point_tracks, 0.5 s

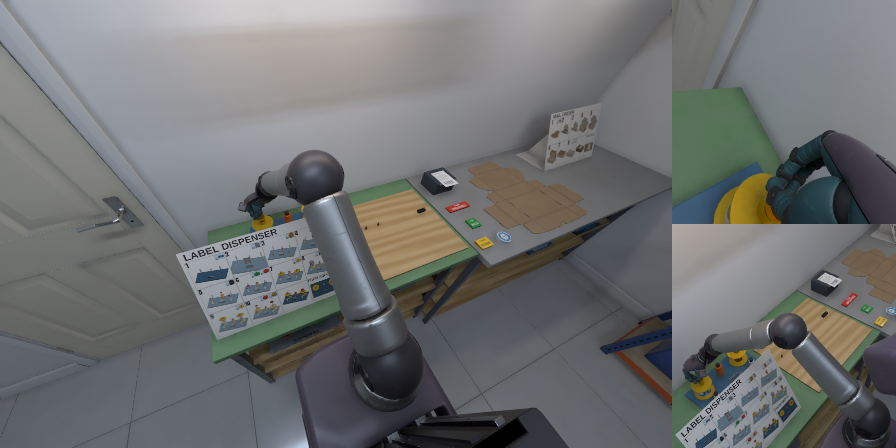R -304 -27 887, -1 67 74, -82 -43 38, 0, tips 30 53 115, 22 59 124, 5 62 124, -10 43 56, -22 42 51. Base. Camera 763, 0 -66 -75
0: (249.4, 192.8, 0.798)
1: (259.6, 217.3, 0.884)
2: (256.1, 215.1, 0.891)
3: (0.030, 0.053, 0.115)
4: (0.022, 0.059, 0.124)
5: (0.005, 0.062, 0.124)
6: (-0.010, 0.043, 0.056)
7: (-0.022, 0.042, 0.051)
base: (0.000, 0.000, 0.000)

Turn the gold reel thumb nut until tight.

0: (250.6, 192.7, 0.797)
1: (263.9, 219.1, 0.875)
2: (254.3, 213.2, 0.896)
3: (0.018, 0.021, 0.124)
4: (0.024, 0.072, 0.126)
5: (0.007, 0.073, 0.125)
6: (-0.010, 0.041, 0.063)
7: (-0.021, 0.040, 0.059)
